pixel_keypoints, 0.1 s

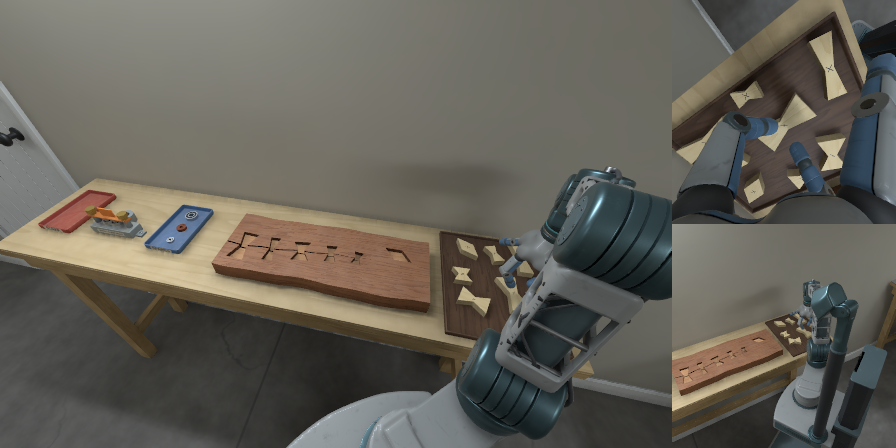R 457 143 700, 0 74 67, -100 -1 1, 29, tips 0 -24 157, 124 0 138, 0 24 157, -124 0 138. Base. Camera 647, 0 -74 -67

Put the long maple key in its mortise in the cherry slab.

R704543517692592515670591515t500500500i500500500m500501500r499500499 B500500500
